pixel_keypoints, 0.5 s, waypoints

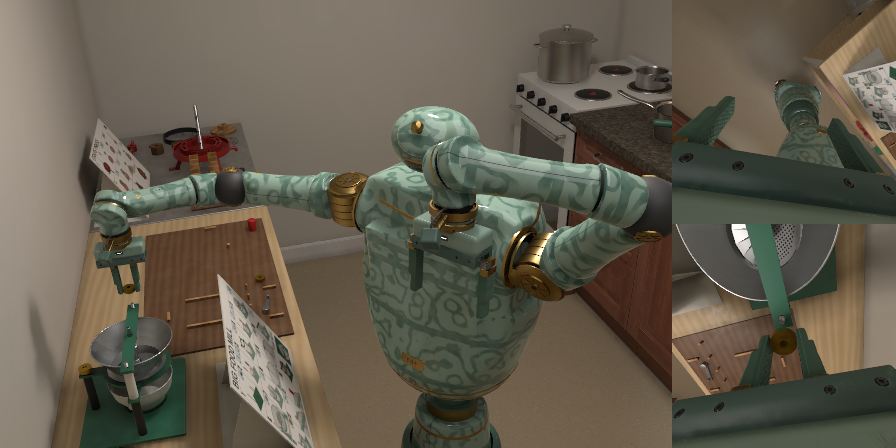R -495 150 1736, 7 88 47, -98 14 -13, 29. L 171 108 1103, 2 90 43, -74 -28 62, 110. Base. Camera 1168, -6 -88 -47

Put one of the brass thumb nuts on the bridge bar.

R284534502303597501286601502 L615498500 B500500500
